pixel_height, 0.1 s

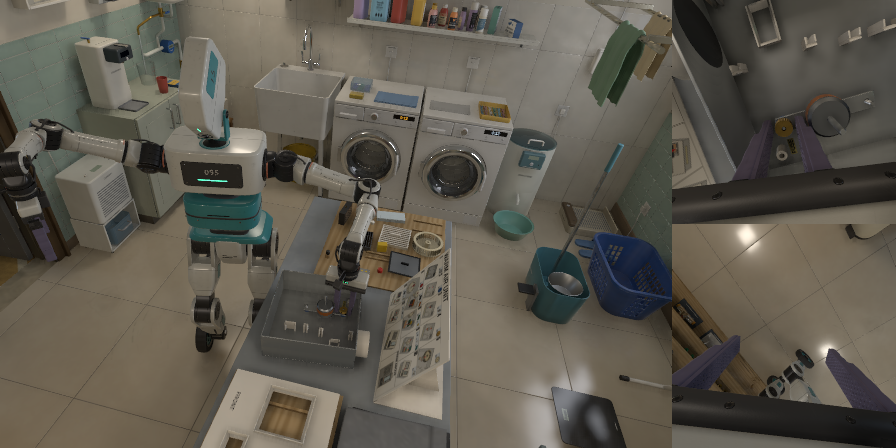R -780 836 915, 0 100 0, -58 0 82, 128. L 98 1072 920, 0 100 0, -96 0 27, 34. Base. Camera 1105, 4 61 79, 100 -7 0

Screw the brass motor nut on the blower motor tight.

R046242269 L343308033500443500500
